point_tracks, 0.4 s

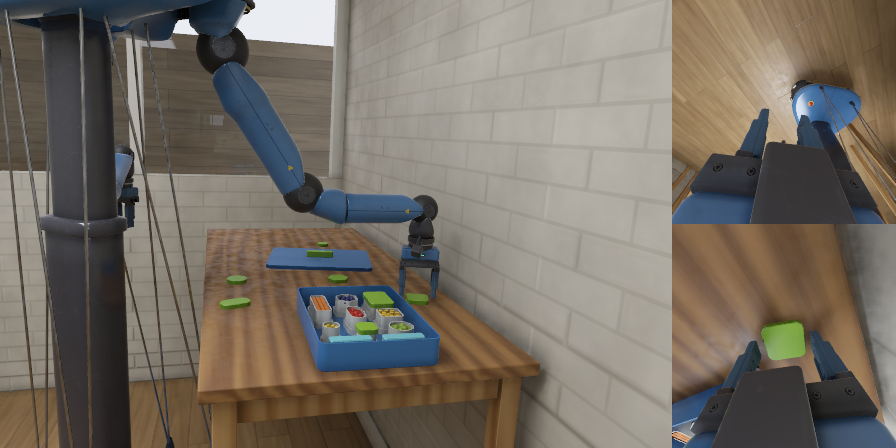R 217 181 1326, -4 98 18, 99 6 -8, 72. L -710 -3 1665, -4 98 18, 90 11 -43, 42. Base. Camera 434, 4 -98 -18
0: (419.5, 247.2, 1.304)
1: (398.9, 289.9, 1.330)
2: (433.8, 292.2, 1.322)
10: (121.7, 186.4, 1.644)
11: (129.6, 223.2, 1.652)
12: (116.4, 221.1, 1.679)
base: (0.000, 0.000, 0.000)

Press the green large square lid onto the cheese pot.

0: (419.2, 251.0, 1.306)
1: (398.6, 293.6, 1.332)
2: (433.5, 295.9, 1.324)
